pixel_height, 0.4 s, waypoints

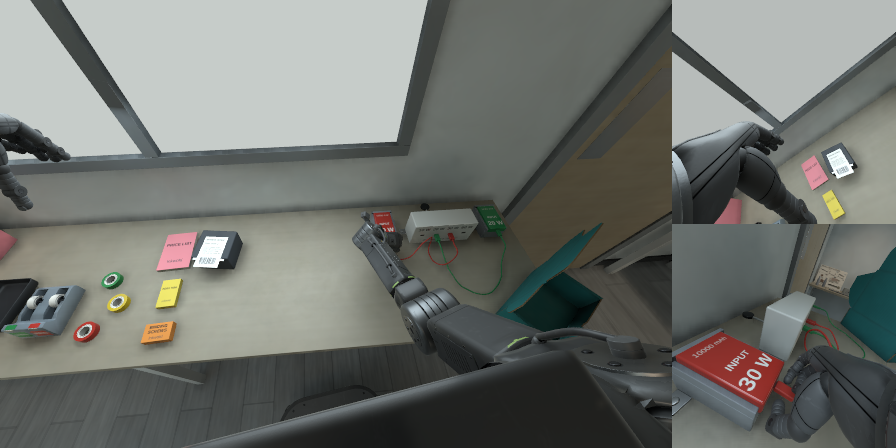R 180 732 490, -3 92 40, 100 0 9, 13, tips 14 22 90, 15 57 92, 5 37 65, -8 34 56, -18 33 50. L -403 232 262, 0 100 0, 21 0 -98, 81, tips 13 10 103, 18 -89 104, 3 -90 105, -11 -90 102, -24 -88 86. Base. Head -12 52. Camera 772, 0 79 61, 100 0 0

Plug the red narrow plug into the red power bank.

R389246041500501500501t500499500i500500500m500500498r500500500l500500500 L041176540500500500500 B500500500 E499500
